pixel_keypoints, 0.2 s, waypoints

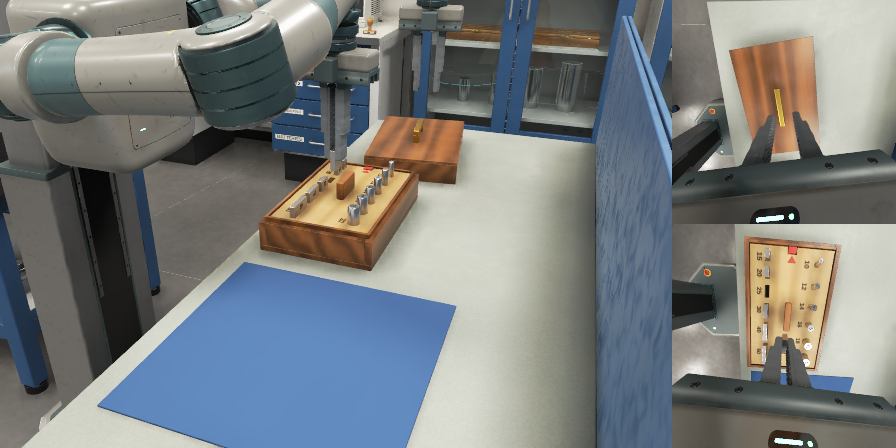R -1 -121 986, 0 89 45, 90 19 -38, 8. L 198 -305 1309, 0 89 45, 97 11 -21, 32. Base. Camera 484, 0 -89 -45

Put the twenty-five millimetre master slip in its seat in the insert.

R496266557490368552500371556 B500500500
